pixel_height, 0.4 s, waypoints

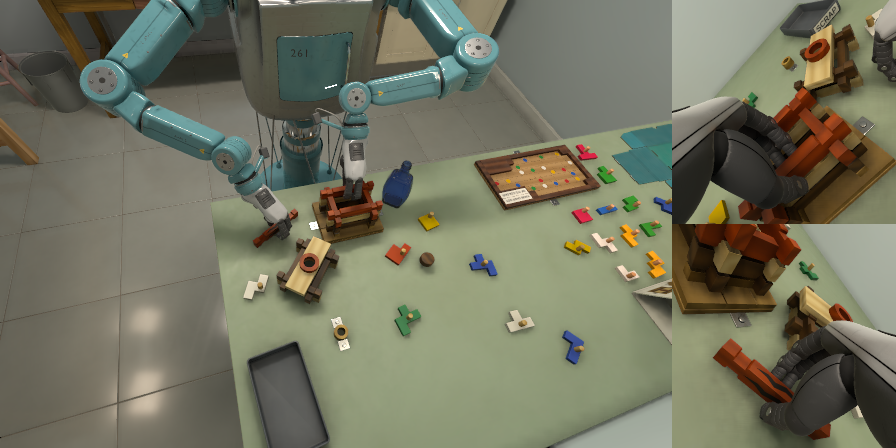R -85 745 440, 2 100 -1, 73 -2 -68, 25, tips 15 27 124, 23 67 126, 7 67 125. L 95 666 518, 0 100 -1, -21 1 98, 21, tips 16 -28 125, 24 -65 125, 6 -64 125. Base. Camera 761, 8 85 52, 100 -10 0

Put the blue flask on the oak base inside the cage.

R275226020500500500512t500492500i500508500m500508500 L347188095500500500505t500502499i500498500m501497500 B500500500
